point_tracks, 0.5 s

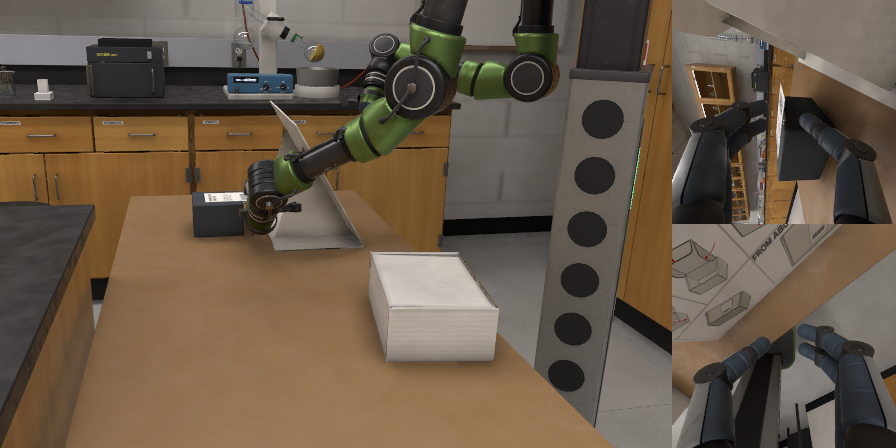R 79 -169 1570, -6 95 30, 37 -26 89, 30, tips 0 -24 145, 12 23 147, -12 23 147. L -183 -45 1460, -25 -19 95, 0 98 20, 34, tips 0 26 145, 12 -25 146, -12 -25 146. Base. Camera 464, 3 -96 -29
0: (372.3, 100.3, 1.534)
1: (364.7, 153.2, 1.548)
2: (371.6, 149.7, 1.592)
3: (0.000, -0.024, 0.145)
4: (0.012, 0.023, 0.147)
5: (-0.012, 0.023, 0.147)
10: (259.5, 212.0, 1.346)
11: (252.0, 214.4, 1.465)
12: (251.4, 190.1, 1.454)
13: (0.000, 0.026, 0.145)
14: (0.012, -0.025, 0.146)
15: (-0.012, -0.025, 0.146)
base: (0.000, 0.000, 0.000)

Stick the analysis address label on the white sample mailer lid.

0: (372.4, 100.3, 1.534)
1: (364.7, 153.1, 1.548)
2: (371.6, 149.7, 1.592)
10: (258.6, 210.3, 1.360)
11: (251.2, 211.3, 1.479)
12: (250.7, 190.7, 1.469)
13: (0.000, 0.022, 0.145)
14: (0.012, -0.021, 0.146)
15: (-0.012, -0.021, 0.146)
